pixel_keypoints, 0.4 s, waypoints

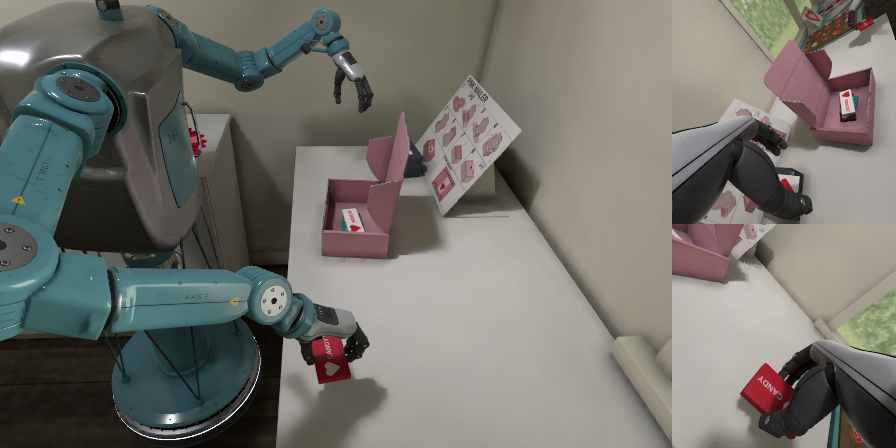R -7 222 706, -1 79 62, 97 -15 21, 50, tips 15 10 124, 21 75 126, 4 75 125. L 41 -345 1183, -1 79 61, -77 -40 50, 71, tips 15 -4 124, 21 -90 125, 4 -90 125. Base. Camera 1446, 2 -79 -61

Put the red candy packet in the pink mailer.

R492517641478591631506584623t501517498i500490499m500494499 L515255500500313502527326498t500501500i500500500m500500500
